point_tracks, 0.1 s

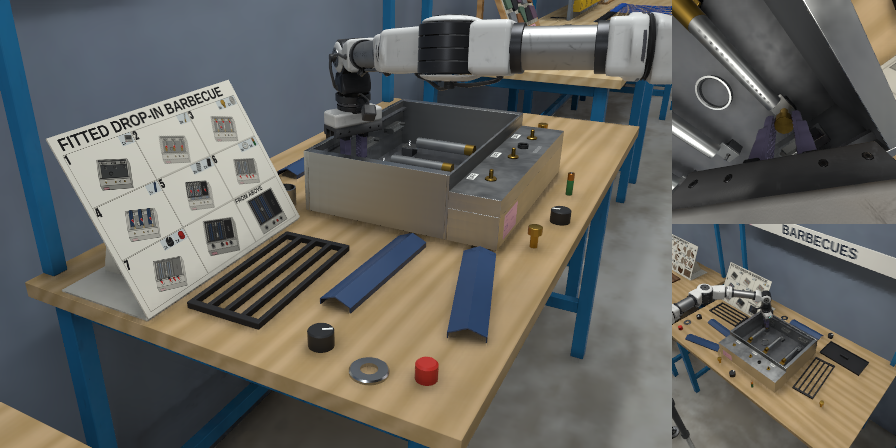R 37 -120 1367, 2 91 41, -84 24 -48, 23. Base. Camera 543, -2 -91 -42
0: (352.1, 107.8, 1.318)
1: (361.6, 162.9, 1.378)
2: (344.1, 167.1, 1.357)
base: (0.000, 0.000, 0.000)

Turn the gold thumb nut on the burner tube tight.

0: (352.2, 107.8, 1.318)
1: (363.7, 162.4, 1.380)
2: (342.1, 167.6, 1.355)
